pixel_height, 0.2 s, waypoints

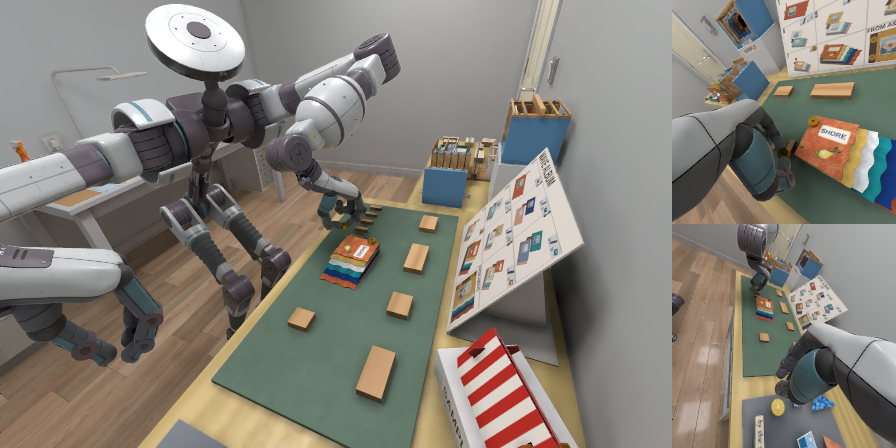R -276 283 219, -1 100 0, 84 1 55, 4, tips 22 46 153, 29 71 155, 6 70 154. L -10 443 693, 0 100 -1, -91 0 -42, 7, tips 25 -38 134, 27 -75 135, 9 -56 79. Camera 506, -4 53 85, 100 7 0

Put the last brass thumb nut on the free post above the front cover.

R115343224500500500499t500500500i500500500m500499500 L344227061501480499493t501494498i500505498m500500500
